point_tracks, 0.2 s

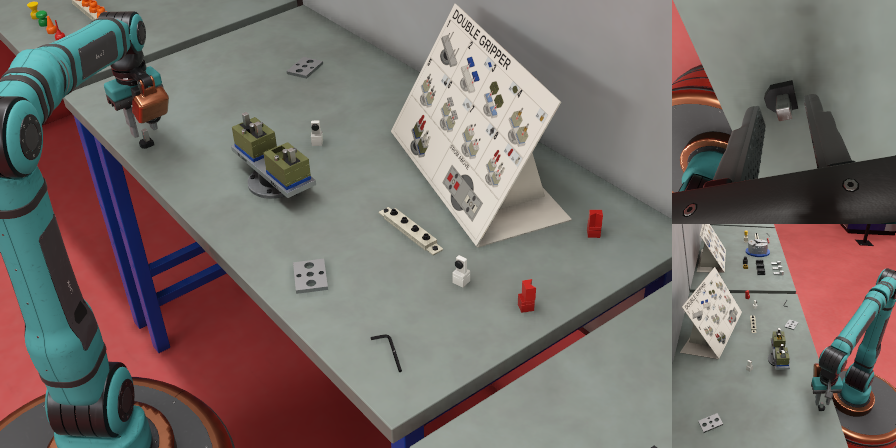R -413 -208 2062, 8 78 62, 82 -40 40, 33. Base. Camera 1119, -8 -78 -62
0: (130.6, 77.2, 1.988)
1: (131.3, 130.7, 2.052)
2: (153.8, 121.7, 2.073)
base: (0.000, 0.000, 0.000)

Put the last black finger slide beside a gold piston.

0: (131.4, 80.2, 1.993)
1: (132.1, 133.5, 2.056)
2: (154.5, 124.5, 2.077)
